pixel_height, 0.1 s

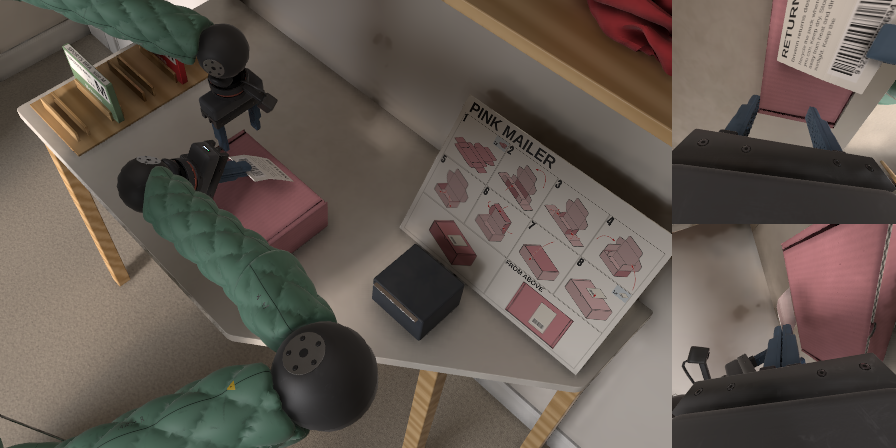R -170 1016 815, 62 53 57, -39 85 -36, 0. L -186 1041 920, 2 100 2, -73 3 -68, 65. Base. Camera 1185, 0 82 57, 100 0 0

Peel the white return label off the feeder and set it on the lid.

R242172160 L238133144500500500460 B500500500
